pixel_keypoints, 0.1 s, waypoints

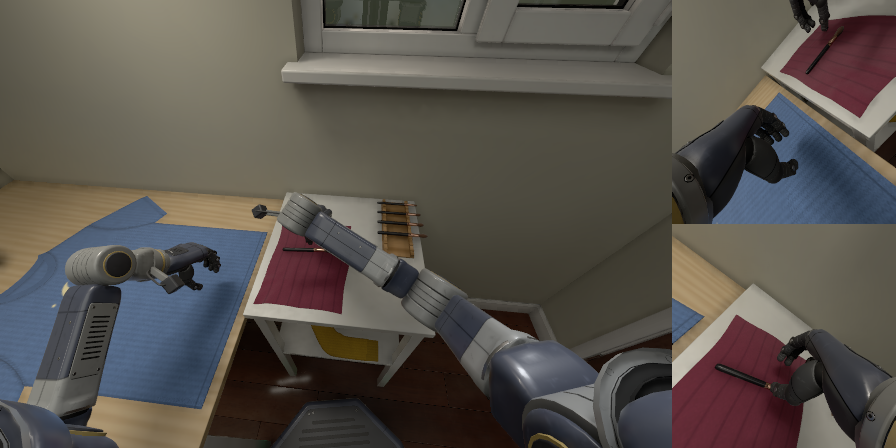R -69 28 715, 0 65 76, 15 -75 64, 34, tips 15 22 125, 24 71 125, 7 72 125, -10 40 65, -22 39 59. L -330 134 633, 0 67 74, -38 69 -62, 39, tips 15 -20 124, 21 -74 125, 4 -74 125, -12 -75 122, -28 -76 109. Base. Camera 1423, 0 -67 -75

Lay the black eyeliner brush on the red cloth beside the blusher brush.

R488464513488515525490496513t500500500i500500500m500500501r500500501l501500499 L350535500361593496379561504t500500500i500499500m500500500r500500500l500500500 B500500500
